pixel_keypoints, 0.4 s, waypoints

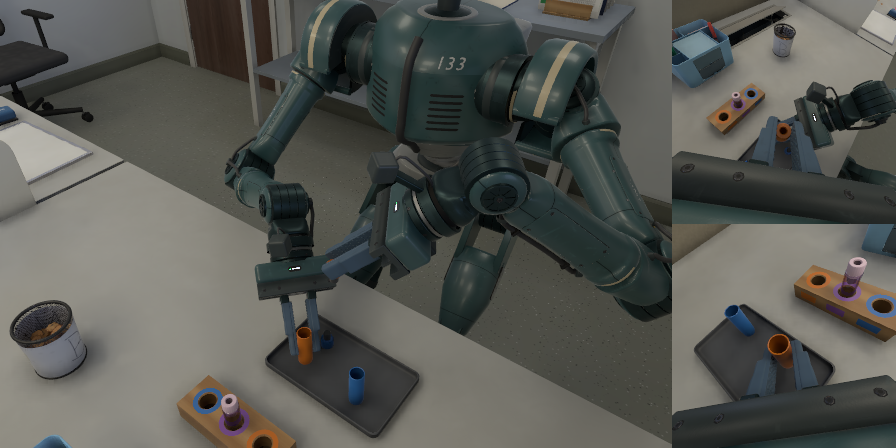R -44 171 721, 16 97 -21, -98 13 -16, 19. L 0 45 610, -76 44 48, 14 -60 78, 18. Base. Camera 1377, 0 -79 -61

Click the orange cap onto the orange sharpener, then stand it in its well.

R412515445452631456438639453 L545521552470574535468590559 B500500500
